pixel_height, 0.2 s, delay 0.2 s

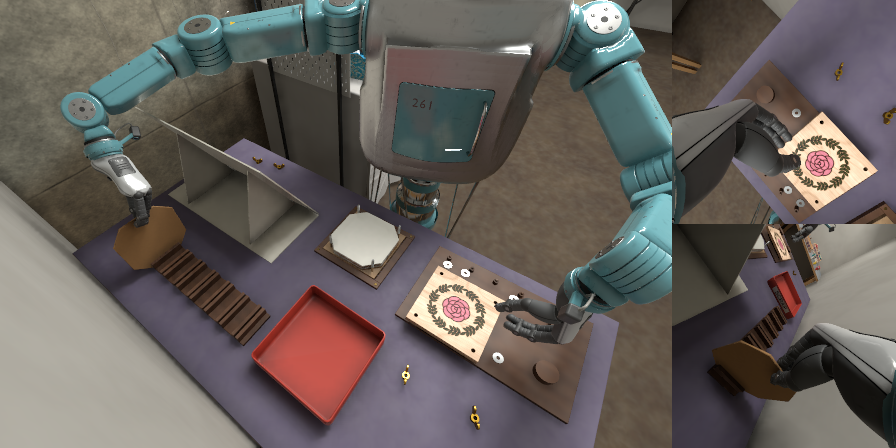R -442 516 456, -20 94 -27, 80 0 -60, 0, tips 15 37 125, 21 52 126, 4 53 126. L 291 560 242, -58 68 44, -55 -73 41, 24, tips 15 -27 125, 21 -66 125, 4 -66 125. Base. Camera 656, -3 77 64, 100 3 0

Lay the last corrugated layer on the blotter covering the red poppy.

R137214153500500501499t501510496i500497498m500499499 L507315096500500500499t500500500i500500500m500500500
